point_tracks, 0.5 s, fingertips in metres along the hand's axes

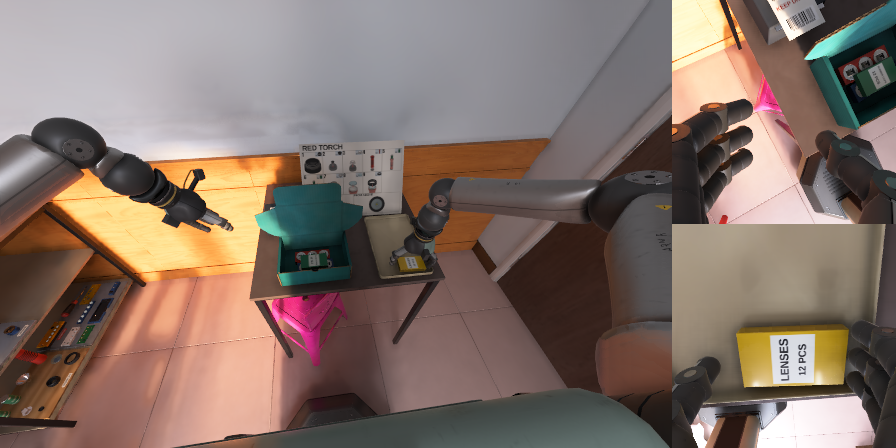R 258 126 778, -1 63 78, 100 -7 6, 104, tips 0 -62 145, 23 60 147, 0 60 147, -23 60 146. L -326 0 619, 25 39 89, 91 23 -35, 50, tips 0 35 145, 23 -33 147, 0 -33 147, -23 -33 147. Base. Camera 1487, 0 -68 -73
0: (419.5, 239.7, 0.685)
1: (391.6, 260.8, 0.774)
2: (426.5, 257.9, 0.782)
3 thumb: (0.000, -0.062, 0.145)
4 index: (0.023, 0.060, 0.147)
5 middle: (0.000, 0.060, 0.147)
6 ring: (-0.023, 0.060, 0.146)
10: (179.8, 202.6, 0.513)
11: (226.6, 225.9, 0.607)
12: (208.2, 220.2, 0.632)
13 thumb: (0.000, 0.035, 0.145)
14 index: (0.023, -0.033, 0.147)
15 middle: (0.000, -0.033, 0.147)
16 ring: (-0.023, -0.033, 0.147)
base: (0.000, 0.000, 0.000)

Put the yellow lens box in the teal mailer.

0: (421.3, 246.3, 0.680)
1: (391.8, 262.0, 0.780)
2: (426.7, 260.1, 0.786)
3 thumb: (0.000, -0.063, 0.145)
6 ring: (-0.023, 0.061, 0.146)
10: (179.8, 202.6, 0.512)
11: (226.7, 226.0, 0.606)
12: (208.4, 220.2, 0.631)
